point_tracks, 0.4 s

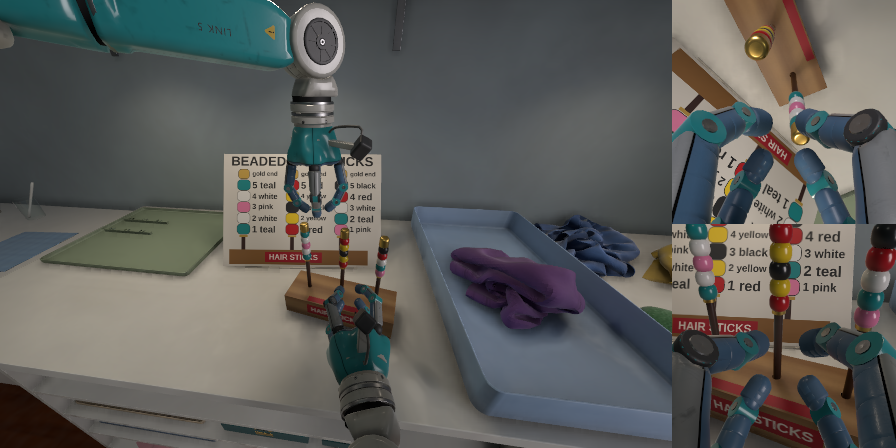R 23 124 372, -7 -50 86, 71 58 40, 30, tips 0 -21 123, 22 0 123, 0 22 123, -21 0 123. L -32 -32 382, 0 86 50, 5 50 -86, 25, tips 0 19 123, 19 0 123, 0 -19 123, -19 0 123. Base. Head 0 30. Camera 402, 0 -87 -50
0: (361.6, 376.7, 0.268)
1: (338.2, 291.0, 0.362)
2: (358.8, 304.4, 0.382)
3: (0.000, -0.021, 0.123)
4: (0.022, 0.000, 0.123)
5: (0.000, 0.022, 0.123)
6: (-0.021, 0.000, 0.123)
10: (312.4, 128.5, 0.321)
11: (315.7, 210.2, 0.363)
12: (316.3, 198.9, 0.401)
13: (0.000, 0.019, 0.123)
14: (0.019, 0.000, 0.123)
15: (0.000, -0.019, 0.123)
16: (-0.019, 0.000, 0.123)
base: (0.000, 0.000, 0.000)
head: (0.000, 0.524)

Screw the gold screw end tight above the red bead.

0: (361.5, 376.6, 0.268)
1: (338.0, 290.8, 0.362)
2: (358.8, 304.4, 0.382)
3: (0.000, -0.021, 0.122)
6: (-0.022, 0.000, 0.123)
10: (343.7, 129.0, 0.315)
11: (353.2, 209.7, 0.364)
12: (331.5, 202.2, 0.388)
15: (0.000, -0.020, 0.124)
